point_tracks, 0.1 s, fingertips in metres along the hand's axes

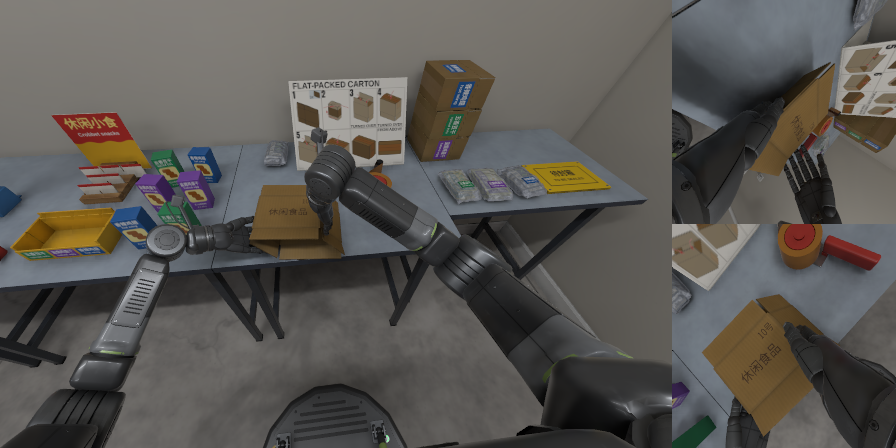R -100 -29 614, -78 30 55, 61 15 78, 29, tips 55 104 74, 26 143 97, 4 152 104, -18 143 100, -39 120 89. L -168 -11 622, 94 -35 4, -7 -29 -96, 29, tips 55 -104 74, 27 -143 97, 5 -153 102, -17 -144 98, -40 -123 85. Base. Head -6 46. Camera 1372, 1 -66 -75
0: (332.1, 194.1, 0.548)
1: (287.7, 209.6, 0.595)
2: (302.1, 213.2, 0.633)
3 thumb: (0.055, 0.104, 0.074)
4 index: (0.026, 0.143, 0.097)
5 middle: (0.004, 0.152, 0.104)
6 ring: (-0.018, 0.143, 0.100)
7 little: (-0.039, 0.120, 0.089)
10: (223.7, 235.5, 0.617)
11: (265.5, 215.8, 0.598)
12: (271.8, 221.7, 0.645)
13 thumb: (0.055, -0.104, 0.074)
14 index: (0.027, -0.143, 0.097)
15 middle: (0.005, -0.153, 0.102)
16 ring: (-0.017, -0.144, 0.098)
17 little: (-0.040, -0.123, 0.085)
base: (0.000, 0.000, 0.000)
head: (-0.106, 0.801)

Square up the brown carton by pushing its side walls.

0: (339.3, 191.6, 0.545)
1: (293.8, 207.0, 0.591)
2: (307.5, 210.9, 0.629)
5 middle: (0.004, 0.149, 0.106)
6 ring: (-0.018, 0.141, 0.102)
7 little: (-0.040, 0.123, 0.085)
10: (227.8, 227.8, 0.608)
11: (274.4, 213.6, 0.602)
12: (277.6, 220.7, 0.648)
13 thumb: (0.057, -0.103, 0.074)
14 index: (0.027, -0.144, 0.097)
15 middle: (0.005, -0.153, 0.103)
16 ring: (-0.020, -0.144, 0.098)
